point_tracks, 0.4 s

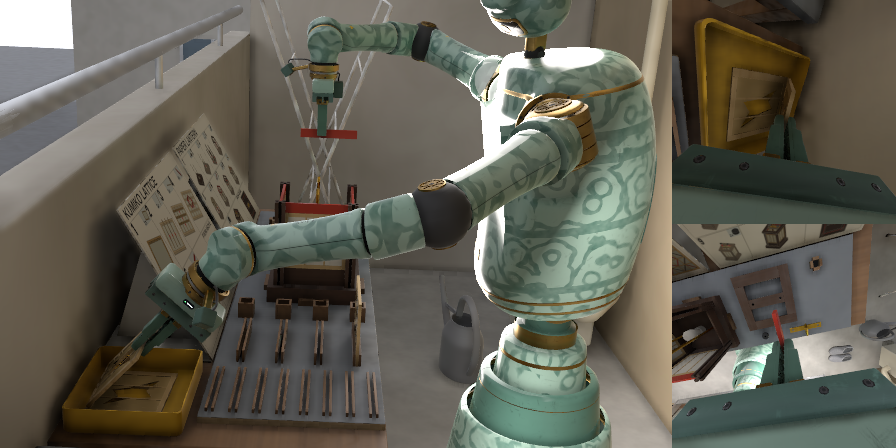R -33 -218 1879, -4 95 31, -1 -31 95, 4. L -287 179 1212, -71 67 21, -70 -67 -23, 4. Base. Camera 1415, 4 -95 -31
0: (322.5, 76.7, 1.842)
1: (320.8, 129.9, 1.868)
2: (320.9, 127.9, 1.890)
10: (196.6, 290.6, 1.187)
11: (136.4, 338.1, 1.210)
12: (148.5, 348.2, 1.215)
base: (0.000, 0.000, 0.000)

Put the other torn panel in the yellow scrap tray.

0: (322.6, 76.7, 1.842)
1: (320.8, 129.8, 1.870)
2: (320.9, 128.1, 1.889)
10: (196.2, 290.8, 1.187)
11: (129.5, 332.7, 1.207)
12: (154.8, 354.0, 1.218)
